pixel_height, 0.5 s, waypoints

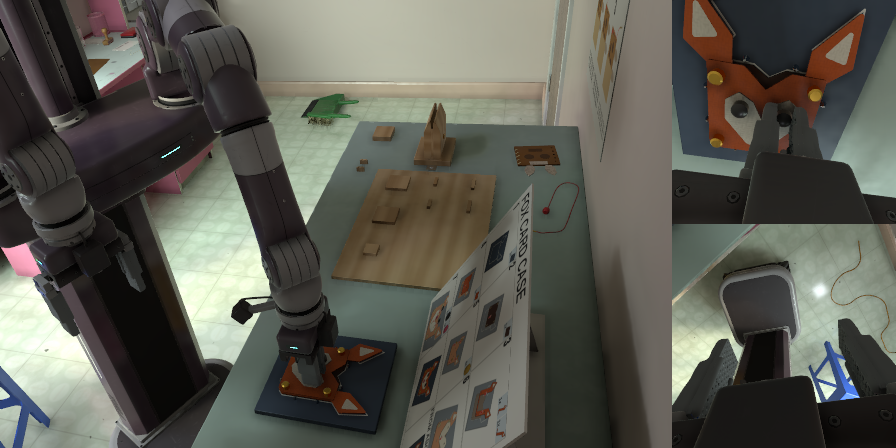R -382 525 588, 0 100 0, -66 0 -76, 94. L -113 707 593, 0 100 -1, -27 -1 -96, 14. Base. Camera 746, -6 59 81, 99 11 0

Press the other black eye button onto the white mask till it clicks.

R103301221500500500500 L313371036500500500486 B500500500
